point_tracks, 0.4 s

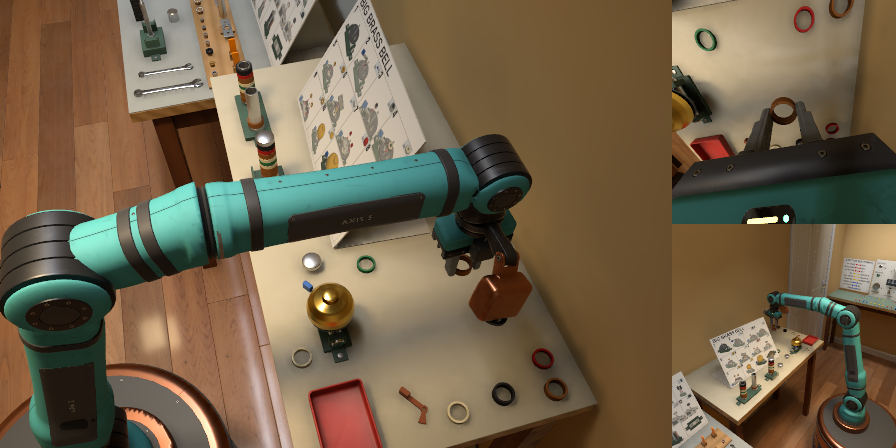R 205 65 974, 1 58 81, 96 -24 17, 33. Camera 959, 0 -58 -81
0: (475.5, 219.6, 0.876)
1: (446.9, 267.3, 0.970)
2: (477.0, 259.0, 0.978)

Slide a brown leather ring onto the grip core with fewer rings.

0: (416.6, 162.3, 0.858)
1: (403.3, 215.0, 0.953)
2: (413.9, 210.1, 0.958)
